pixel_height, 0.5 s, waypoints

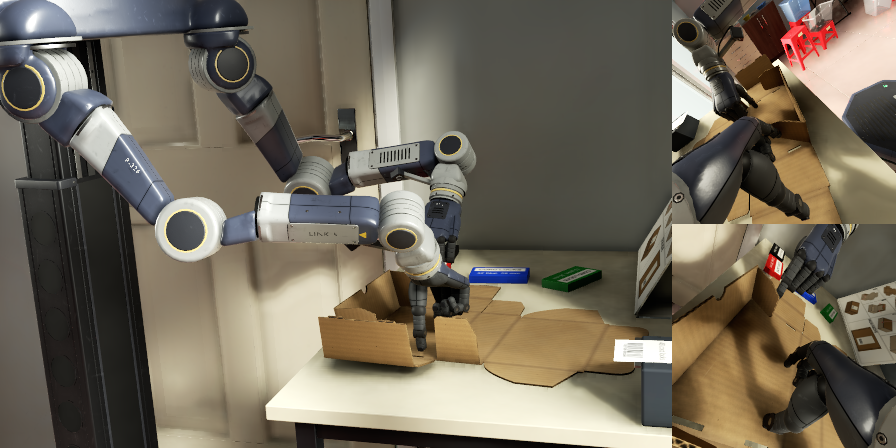R 120 482 1357, 1 100 0, 52 0 86, 51, tips 15 2 124, 16 92 126, 6 44 74, -10 40 66, -21 39 60. L 129 447 1561, -9 100 2, 36 2 93, 71, tips 15 12 123, 15 -104 124, 6 -44 74, -10 -40 66, -22 -39 60. Base. Camera 498, -2 21 98, 100 7 0

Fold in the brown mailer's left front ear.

R432339004500500501485t502510501i498495501m500499500r500500501l501500500 L411285041504519508501t500500500i500495498m500500500r500500500l501500500 B500500500
